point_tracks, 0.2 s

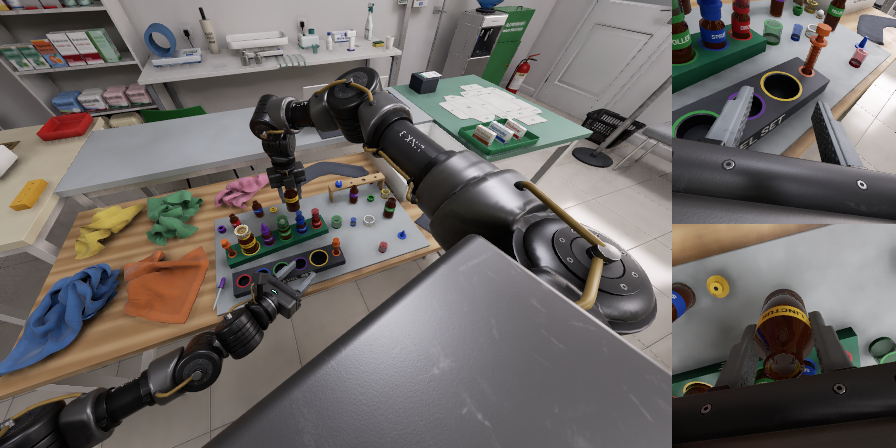R -154 -93 772, 0 63 78, 94 -27 21, 46. L -94 131 615, 49 -44 75, 86 40 -33, 57. Base. Head -36 51. Camera 636, 0 -63 -78
0: (284.1, 167.5, 0.679)
1: (280.8, 198.4, 0.765)
2: (299.6, 193.8, 0.779)
10: (269.6, 301.2, 0.524)
11: (312.1, 277.4, 0.602)
12: (289.6, 264.3, 0.627)
base: (0.000, 0.000, 0.000)
head: (-0.627, 0.890)

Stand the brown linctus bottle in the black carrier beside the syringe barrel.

0: (280.8, 150.6, 0.631)
1: (278.6, 185.4, 0.718)
2: (296.8, 181.2, 0.731)
10: (269.6, 301.4, 0.524)
11: (312.2, 277.5, 0.602)
12: (289.7, 264.4, 0.627)
